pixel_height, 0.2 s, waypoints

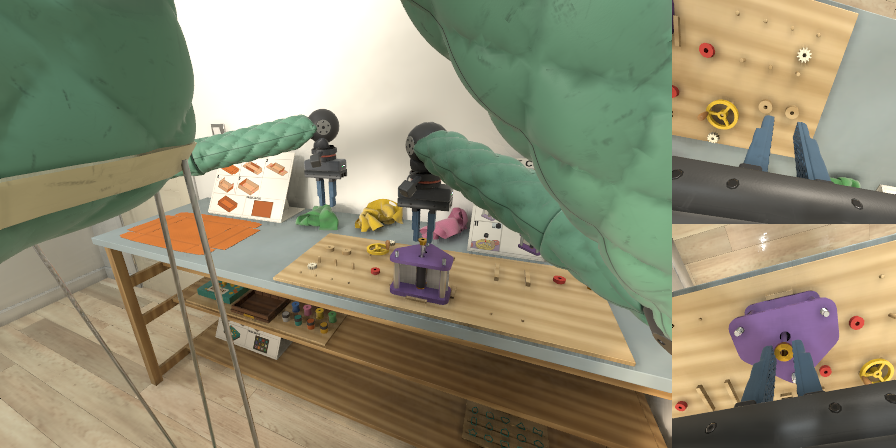R 185 301 679, 0 100 0, -89 0 45, 19. L -39 268 882, 0 100 0, -89 0 45, 23. Base. Camera 458, -2 36 93, 100 5 0

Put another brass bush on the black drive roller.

R422247127500500500481 L327201190500501500500 B500500500
